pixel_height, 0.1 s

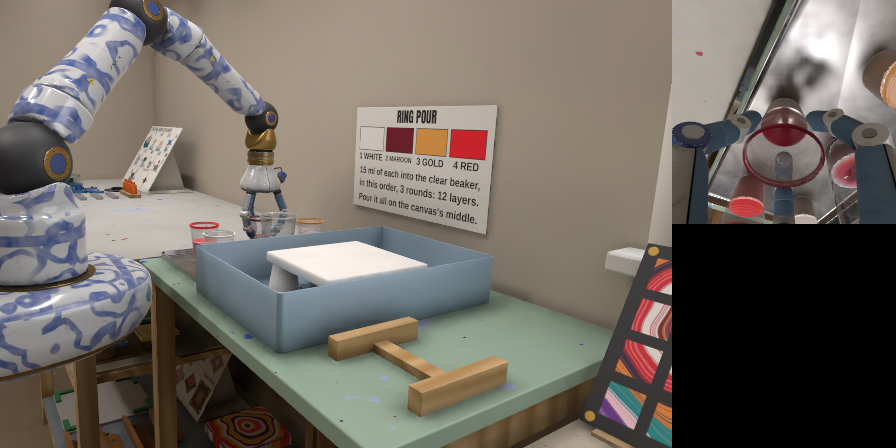R -168 237 1173, -1 100 -1, 56 0 -83, 46, tips 0 -32 146, 27 16 146, -26 15 146. Base. Camera 290, 1 18 98, 100 -4 0

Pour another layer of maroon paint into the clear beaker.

R259229052500500500501t500499500i501501500m499501500 B500500500
